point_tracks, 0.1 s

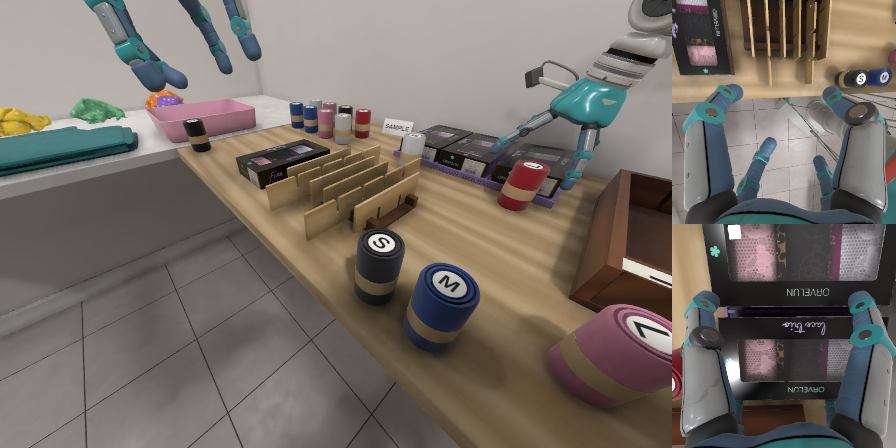R 373 -122 417, -14 66 74, 99 14 6, 126, tips 0 -84 117, 83 0 117, 0 84 117, -84 0 116. L -137 -152 217, 26 76 59, 96 -18 -20, 68, tips 0 60 123, 63 0 123, 0 -22 123, -62 0 123. Base. Camera 213, 0 -79 -62
0: (601.2, 85.8, 0.328)
1: (498.4, 151.0, 0.412)
2: (571.4, 163.6, 0.422)
3: (0.000, -0.084, 0.117)
4: (0.083, 0.000, 0.117)
5: (0.000, 0.084, 0.117)
6: (-0.084, 0.000, 0.116)
10: (76.4, -150.0, 0.146)
11: (233.4, 51.1, 0.209)
12: (157.2, 80.1, 0.226)
13: (0.000, 0.060, 0.123)
14: (0.063, 0.000, 0.123)
15: (0.000, -0.022, 0.123)
16: (-0.062, 0.000, 0.123)
base: (0.000, 0.000, 0.000)

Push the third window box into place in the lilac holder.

0: (595.2, 85.9, 0.332)
1: (494.6, 150.4, 0.417)
2: (567.0, 162.8, 0.426)
3: (0.000, -0.084, 0.116)
4: (0.084, 0.000, 0.116)
6: (-0.083, 0.000, 0.116)
10: (77.1, -149.0, 0.147)
11: (233.6, 51.3, 0.209)
12: (157.4, 80.3, 0.227)
14: (0.062, 0.000, 0.123)
16: (-0.063, 0.000, 0.123)
